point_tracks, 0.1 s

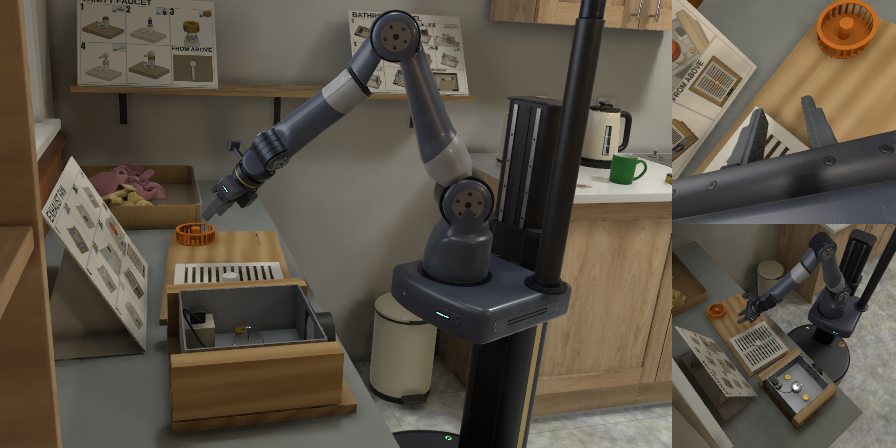R -275 -27 1475, -64 57 51, 46 -25 85, 38. Base. Camera 593, 6 -95 -31
0: (243.3, 178.9, 1.413)
1: (205.3, 214.3, 1.450)
2: (221.1, 208.2, 1.499)
base: (0.000, 0.000, 0.000)

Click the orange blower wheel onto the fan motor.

0: (238.7, 178.8, 1.458)
1: (202.8, 211.4, 1.503)
2: (219.9, 206.1, 1.550)
